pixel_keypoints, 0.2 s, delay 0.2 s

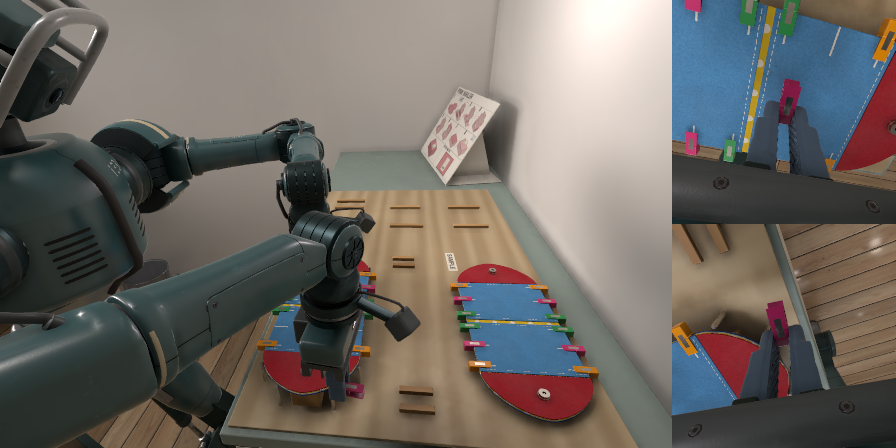R 4 206 481, 7 89 45, -26 45 -85, 11. L -27 124 643, 8 89 45, -13 46 -88, 11. Base. Camera 494, -7 -89 -45

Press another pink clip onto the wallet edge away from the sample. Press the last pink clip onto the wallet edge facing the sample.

R508624479520730464506740501 L407520485418616494422606480 B500500500
